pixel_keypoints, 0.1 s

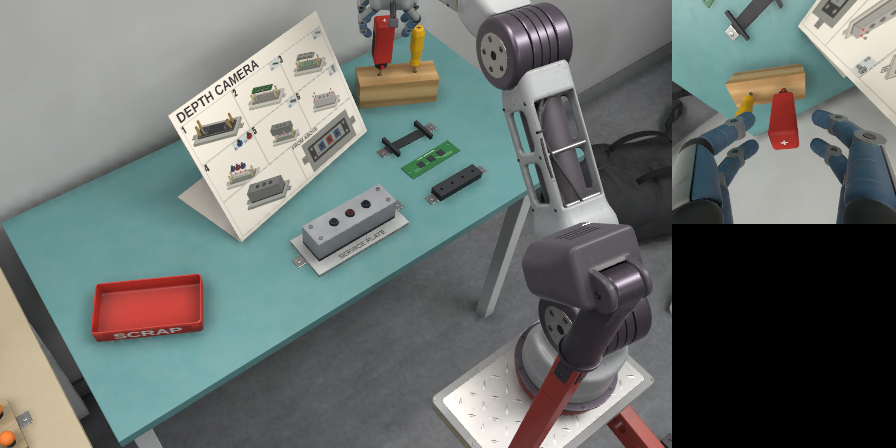R 109 -430 1495, -3 30 95, -100 2 -3, 63, tips 19 -39 147, 18 39 146, -18 39 147, -18 -39 146. Camera 1150, 0 -62 -79

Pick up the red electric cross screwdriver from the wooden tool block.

R553168528565217525531218526t500504500i500496500m500497500r500504500
